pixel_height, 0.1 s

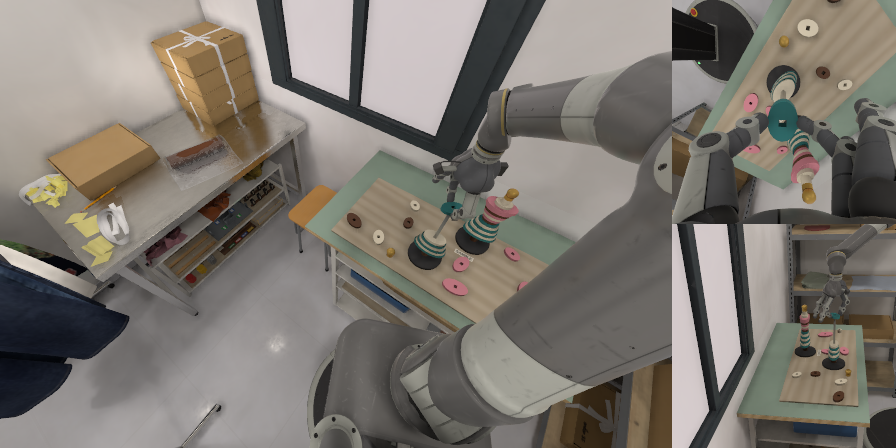R 328 560 442, 0 100 0, 4 0 100, 38, tips 0 -33 176, 30 100 175, 0 28 177, -30 96 176. Base. Camera 869, 0 83 56, 100 0 0

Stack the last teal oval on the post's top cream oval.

R453204305500500500485t500508498i500500500m500489497r500500500
